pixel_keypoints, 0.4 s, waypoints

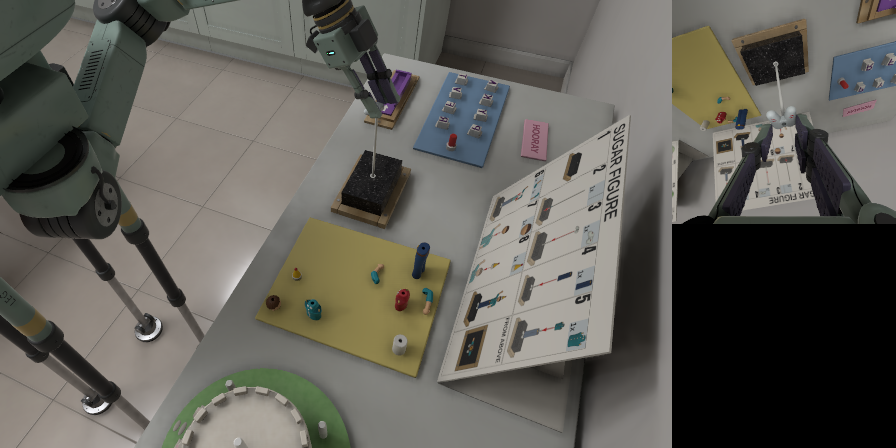R 74 -211 816, 48 69 55, 57 -72 40, 28. Base. Camera 758, -2 -61 -79

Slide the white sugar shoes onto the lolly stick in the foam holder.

R508300599536385598541374584 B500500500
